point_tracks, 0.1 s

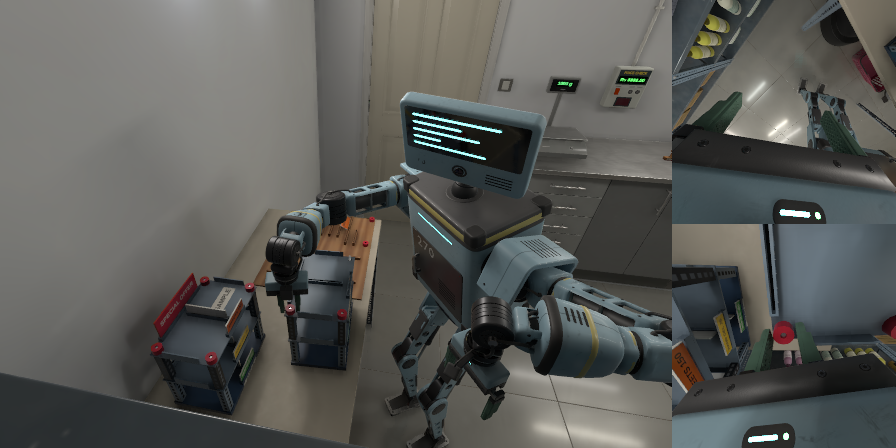R -131 239 1002, 1 82 57, 100 -4 4, 33. L 279 347 746, 0 82 57, -37 -53 76, 110. Base. Camera 1032, 0 -82 -58
0: (285.5, 275.8, 0.933)
1: (279.9, 307.0, 1.001)
2: (298.4, 306.1, 1.003)
10: (479.4, 351.7, 0.677)
11: (447.4, 360.7, 0.795)
12: (487.6, 415.1, 0.696)
base: (0.000, 0.000, 0.000)

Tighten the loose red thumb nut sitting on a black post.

0: (284.9, 271.4, 0.924)
1: (279.3, 303.6, 0.990)
2: (298.0, 301.9, 0.995)
10: (479.3, 351.9, 0.677)
11: (447.4, 360.8, 0.795)
12: (487.6, 415.2, 0.696)
